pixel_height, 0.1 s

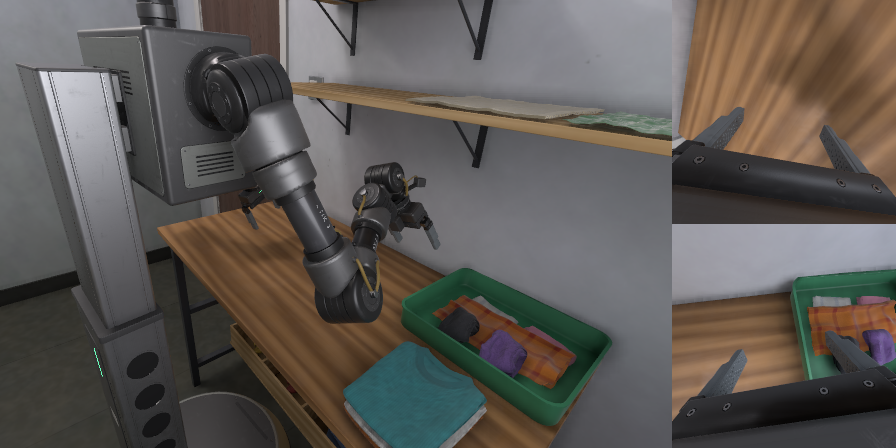R 234 416 838, 52 84 17, 64 -24 -73, 110. L -214 485 1116, 26 93 26, -51 36 -78, 106. Base. Camera 585, 2 41 91, 100 -5 0

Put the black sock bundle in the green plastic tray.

R408236170500500500500 L265214100500500500504 B500500500
